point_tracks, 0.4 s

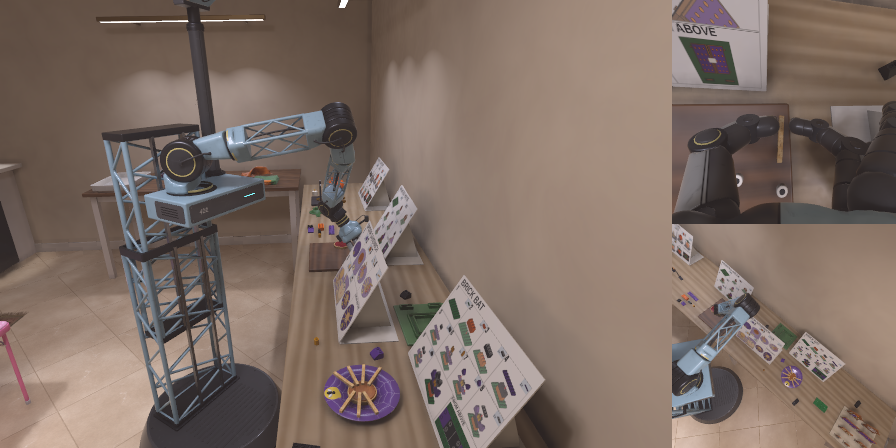R 141 136 1738, 59 79 16, -4 23 -97, 11, tips 0 -18 158, 30 124 157, 0 16 160, -30 124 157. Base. Camera 792, -2 -94 -34
0: (351.1, 232.7, 1.718)
1: (367.0, 253.0, 1.753)
2: (367.3, 255.2, 1.723)
3: (0.000, -0.018, 0.158)
4: (0.030, 0.124, 0.157)
5: (0.000, 0.016, 0.160)
6: (-0.030, 0.124, 0.157)
base: (0.000, 0.000, 0.000)

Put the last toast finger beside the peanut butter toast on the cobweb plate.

0: (353.0, 238.9, 1.721)
1: (368.8, 258.8, 1.759)
2: (369.2, 261.6, 1.721)
3: (0.000, -0.023, 0.158)
5: (0.000, 0.020, 0.161)
